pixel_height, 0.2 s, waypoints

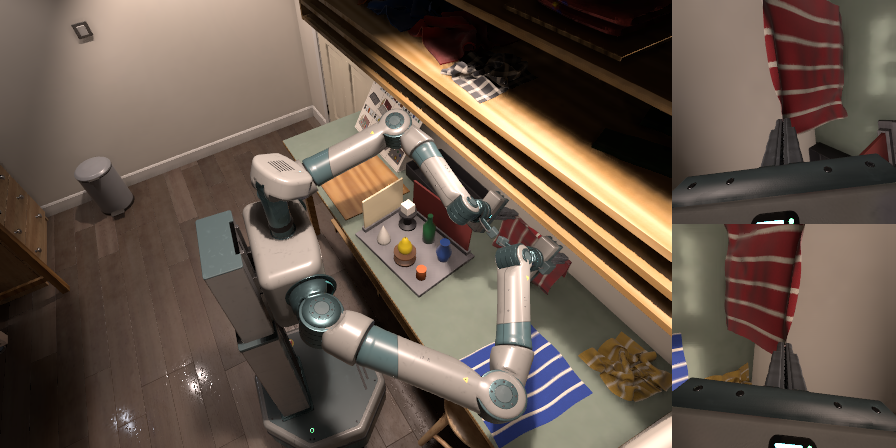R 542 1045 719, 74 57 36, 51 -82 25, 2. L 454 1046 902, 74 56 37, -51 83 -24, 2. Base. Camera 1318, -8 75 66, 99 11 0

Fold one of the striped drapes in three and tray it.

R571250285502500497498 L521206285501500497498 B500500500
